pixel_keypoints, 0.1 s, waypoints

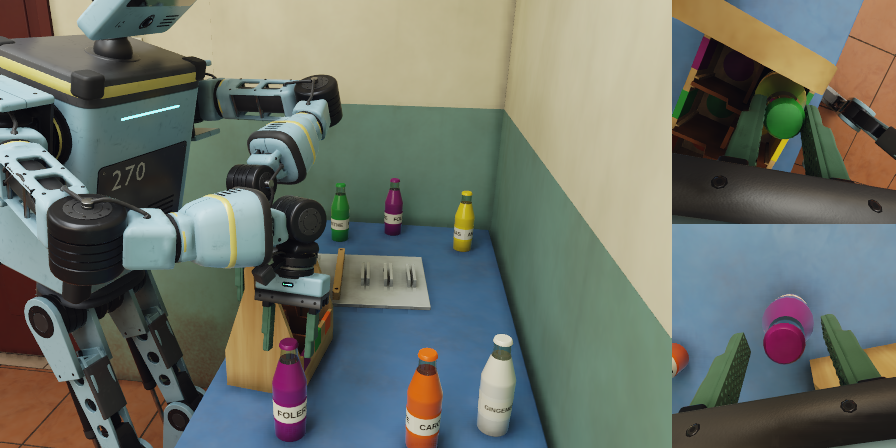R -77 197 958, -8 99 12, -96 -11 26, 60. L -158 132 1107, -2 99 11, -100 -2 0, 29. Base. Camera 697, 1 -94 -35

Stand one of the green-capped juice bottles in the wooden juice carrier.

R457571500463682505440676494 L414510501393604501437605500 B501500500
